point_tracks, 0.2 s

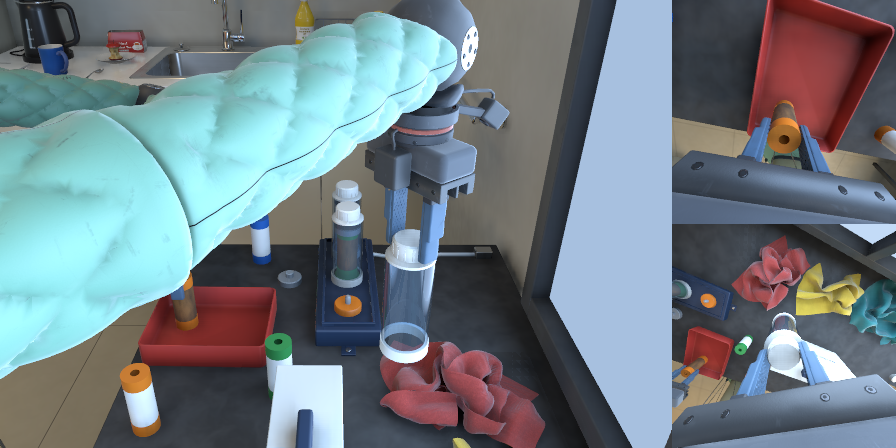R 82 18 615, 0 87 48, 60 39 -70, 41. L -260 101 952, 0 88 48, 0 48 -88, 38. Camera 1416, 0 -88 -48
0: (418.8, 134.6, 0.557)
1: (391.8, 228.8, 0.636)
2: (430.3, 251.9, 0.594)
10: (169.9, 220.2, 0.895)
11: (175.6, 293.2, 0.927)
12: (183.9, 273.5, 0.978)

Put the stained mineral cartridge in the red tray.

0: (418.9, 134.3, 0.557)
1: (394.9, 230.4, 0.633)
2: (427.3, 249.7, 0.597)
10: (170.0, 221.0, 0.895)
11: (174.6, 296.5, 0.921)
12: (184.8, 272.0, 0.984)
